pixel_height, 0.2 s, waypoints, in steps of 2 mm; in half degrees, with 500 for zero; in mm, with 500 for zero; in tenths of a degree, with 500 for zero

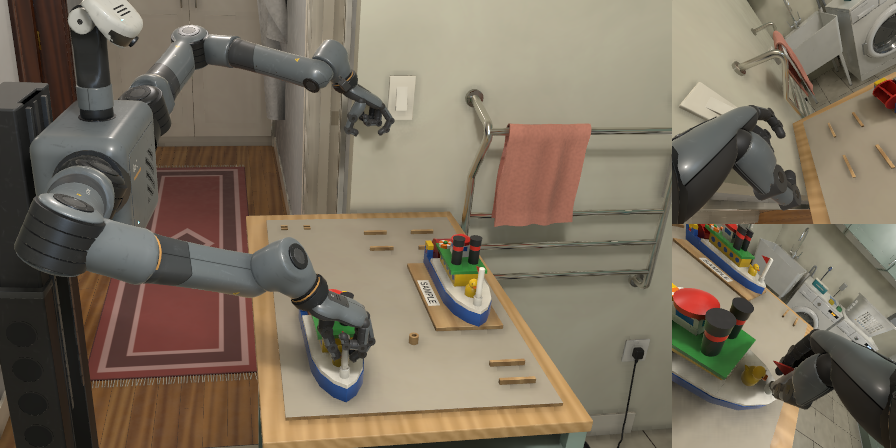R 45 742 1062, 4 100 2, 98 -5 17, 13, tips 16 32 124, 25 61 125, 6 62 125, -13 40 66. L 103 579 1775, 0 100 0, -93 0 -37, 32, tips 17 -13 109, 27 -79 110, 6 -44 74, -13 -40 67. Base. Camera 1711, 2 42 91, 100 -4 0

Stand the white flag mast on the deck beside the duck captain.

R343350484500500500505t500497500i500504500m500503500r500500500 Lt501499500i500500500m500500500r500500500 B500500500
